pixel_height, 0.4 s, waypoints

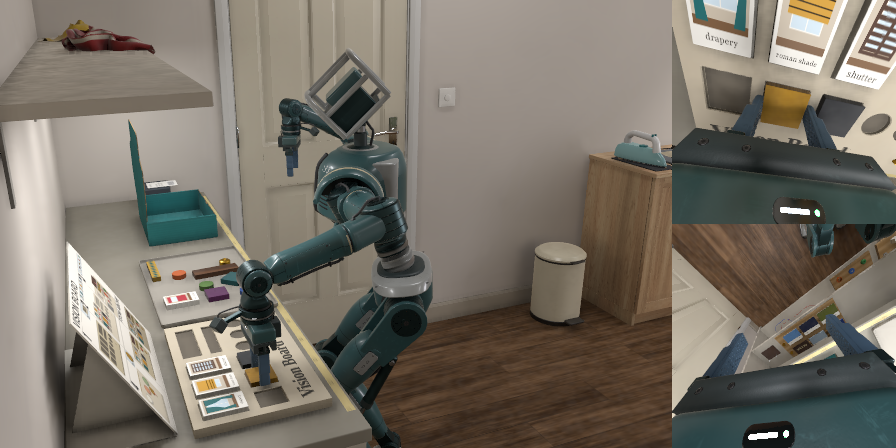R -159 563 2223, 0 100 0, -8 0 -100, 110. L -168 731 1192, 0 100 -1, -36 1 93, 55. Base. Camera 767, -1 33 95, 100 2 0

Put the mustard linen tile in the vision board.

L260370036500500500515
